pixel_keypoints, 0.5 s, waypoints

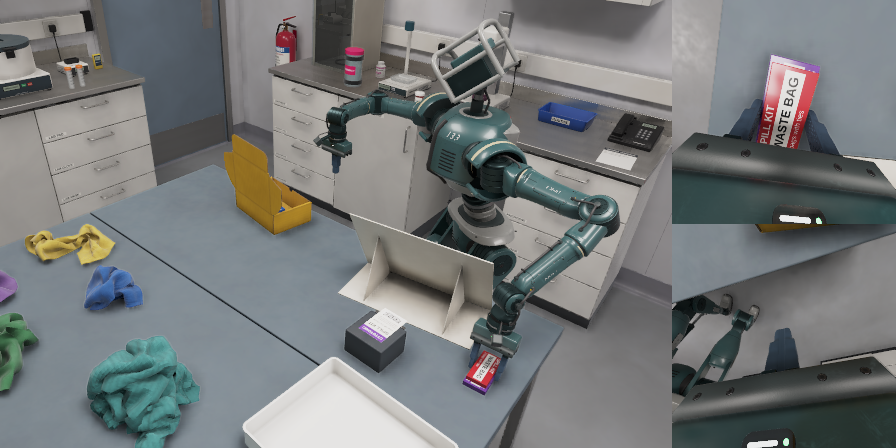R 0 -204 1982, -4 85 53, -75 -37 55, 0. L 382 371 1353, -18 92 35, -81 -34 48, 59. Base. Camera 1028, 4 -85 -53

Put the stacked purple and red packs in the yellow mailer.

R500373500502420498496415501 L649630445623683447649703449 B500500500
